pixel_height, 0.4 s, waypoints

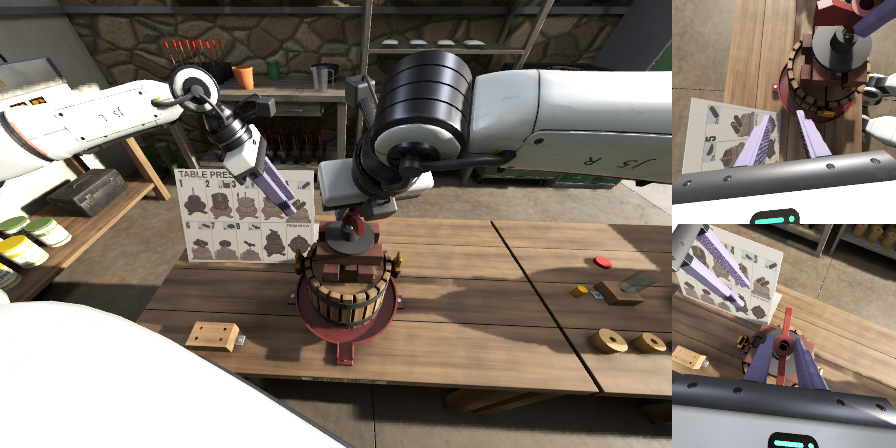R 28 271 311, -12 82 55, 98 0 22, 34. L -110 328 407, 41 91 7, 16 0 -99, 43. Base. Camera 616, 0 70 72, 100 0 0

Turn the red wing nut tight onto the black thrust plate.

R351208351501500499574 L288202289 B500500500
